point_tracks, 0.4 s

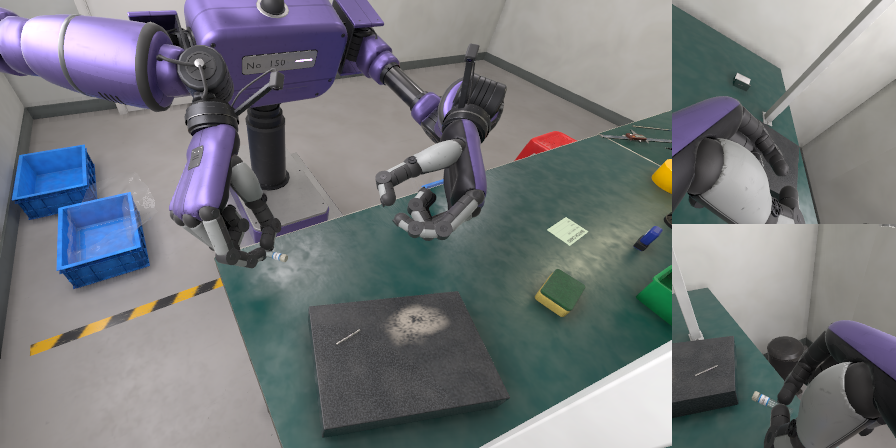R -135 56 621, 44 77 47, -36 63 -69, 0, tips 31 67 196, 32 95 197, 12 79 110, -18 76 97, -39 74 88. L 93 -19 579, -89 44 -9, -44 -80 40, 6, tips 30 -59 196, 31 -105 198, 11 -76 129, -17 -71 115, -37 -69 104. Camera 590, 9 -70 -71
0: (225.2, 202.0, 0.565)
1: (265.9, 249.3, 0.628)
2: (260.5, 256.6, 0.614)
3: (0.031, 0.067, 0.196)
4: (0.032, 0.095, 0.197)
5: (0.012, 0.079, 0.110)
6: (-0.018, 0.076, 0.097)
7: (-0.039, 0.074, 0.088)
10: (447.5, 182.3, 0.589)
11: (384.6, 206.1, 0.584)
12: (392.1, 217.9, 0.574)
13: (0.030, -0.059, 0.196)
14: (0.031, -0.105, 0.198)
15: (0.011, -0.076, 0.129)
16: (-0.017, -0.071, 0.115)
17: (-0.037, -0.069, 0.104)

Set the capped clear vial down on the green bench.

0: (228.9, 199.5, 0.593)
1: (259.8, 250.0, 0.654)
2: (252.2, 256.0, 0.642)
3: (0.032, 0.082, 0.189)
4: (0.035, 0.079, 0.188)
7: (-0.039, 0.074, 0.089)
10: (447.3, 182.8, 0.589)
11: (384.4, 206.5, 0.584)
12: (391.8, 218.3, 0.574)
15: (0.010, -0.076, 0.130)
16: (-0.018, -0.071, 0.116)
